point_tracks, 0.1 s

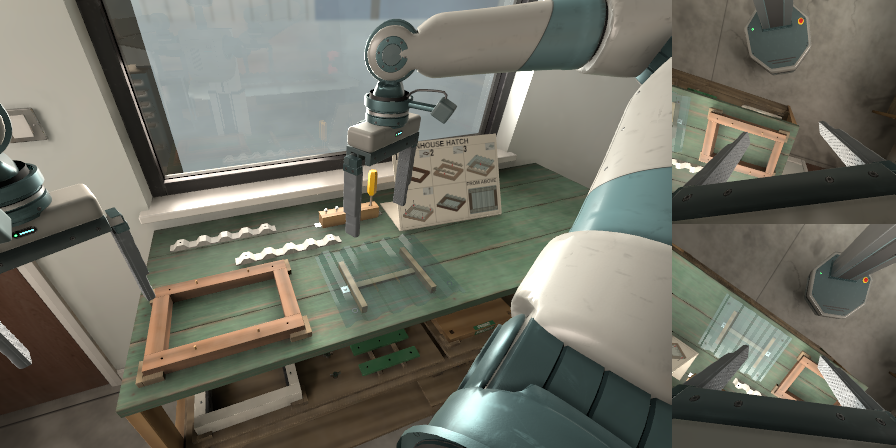R 76 -21 567, 0 82 58, -69 41 -59, 128. L -318 122 401, 0 82 58, -69 41 -59, 128. Base. Head -46 35. Camera 658, 0 -82 -58
0: (382.9, 148.4, 0.498)
1: (400.1, 196.5, 0.611)
2: (349.9, 228.5, 0.523)
10: (37.1, 245.7, 0.332)
11: (13.6, 356.1, 0.357)
12: (148.5, 287.1, 0.445)
base: (0.000, 0.000, 0.000)
head: (-0.804, 0.614)

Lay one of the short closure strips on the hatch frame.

0: (382.9, 148.4, 0.499)
1: (400.0, 196.5, 0.612)
2: (349.9, 228.4, 0.524)
10: (37.8, 245.4, 0.332)
11: (14.3, 355.8, 0.358)
12: (149.0, 286.9, 0.445)
base: (0.002, -0.053, 0.049)
